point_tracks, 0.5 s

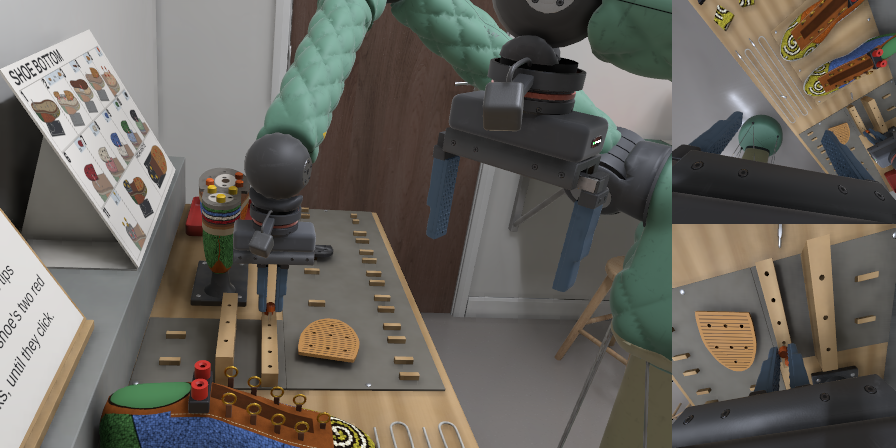R -95 114 881, -9 91 40, -99 -4 -14, 13. L 137 19 511, -9 91 40, -73 -33 59, 110. Camera 524, 10 -91 -40
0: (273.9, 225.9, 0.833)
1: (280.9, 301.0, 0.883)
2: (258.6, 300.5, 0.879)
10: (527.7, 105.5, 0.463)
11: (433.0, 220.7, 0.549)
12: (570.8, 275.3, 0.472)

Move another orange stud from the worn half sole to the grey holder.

0: (273.2, 234.4, 0.840)
1: (275.9, 308.4, 0.889)
2: (262.2, 308.1, 0.886)
10: (527.6, 105.3, 0.463)
11: (432.9, 220.4, 0.549)
12: (570.6, 275.2, 0.472)
